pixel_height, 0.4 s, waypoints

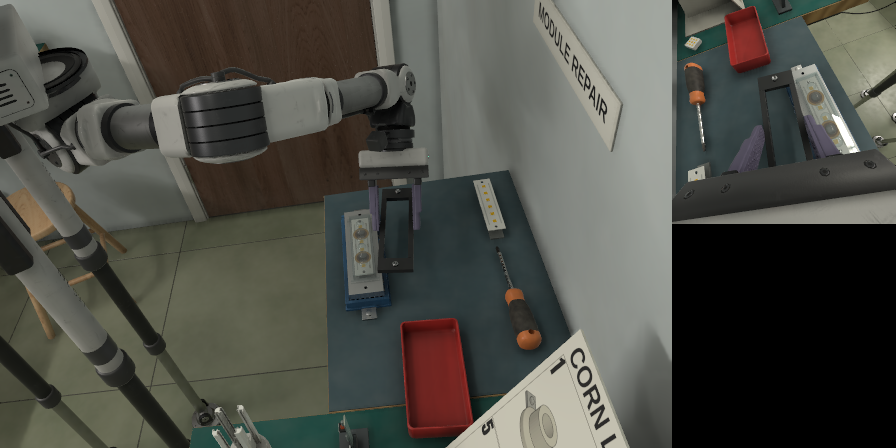R -10 689 685, -8 77 -64, -99 -1 10, 55. Camera 759, -11 70 71, 99 16 0

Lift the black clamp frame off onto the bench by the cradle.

R417231034499508500493
